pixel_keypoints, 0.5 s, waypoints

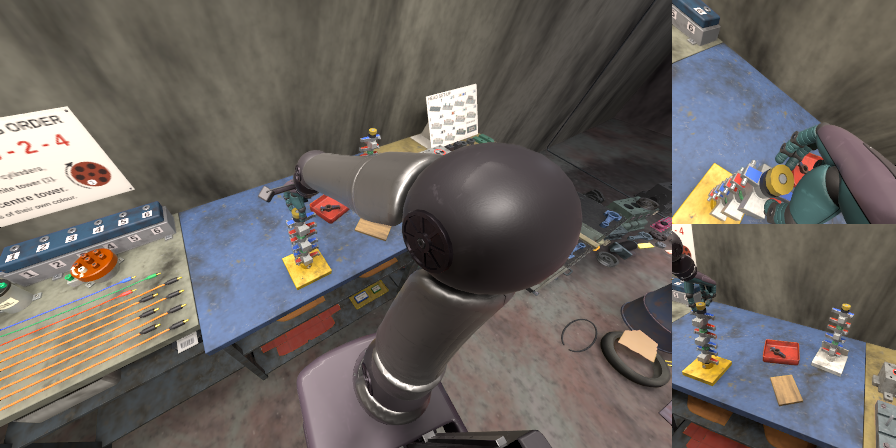R -109 -34 683, 0 67 74, -51 -64 58, 42, tips 15 18 124, 24 75 126, 6 75 126, -10 40 66, -22 39 59. Base. Head -19 48. Camera 1638, 0 -67 -75

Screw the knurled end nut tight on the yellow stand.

R455429499473482521450478479t500500500i500501500m500500500r500500500l500500499 E500500
